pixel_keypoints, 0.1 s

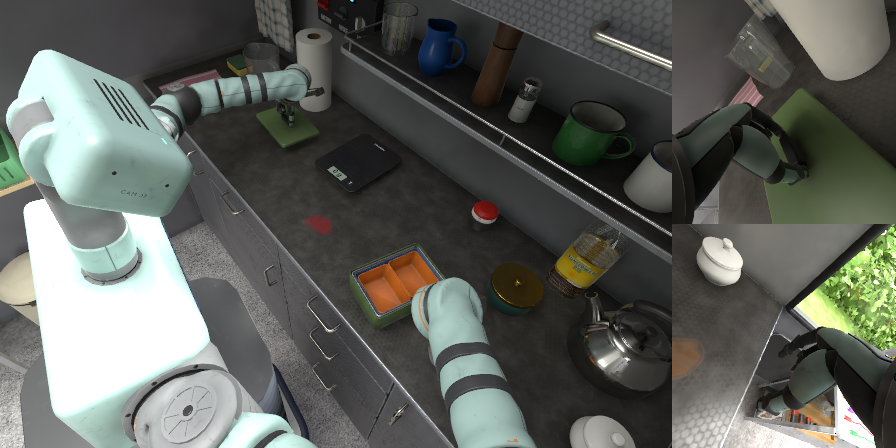R 193 282 604, -4 56 83, 43 76 -49, 38, tips 11 3 105, 18 71 106, 5 37 63. L -155 -327 1173, -3 62 78, 56 66 -50, 26, tips 13 -11 105, 13 -63 105, 5 -37 54. Camera 768, 2 -63 -78

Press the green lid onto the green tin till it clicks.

R646739500609738498628786502t500500500i500500500m500500501 L451286459456346465452337460t500490499i501510498m500499499
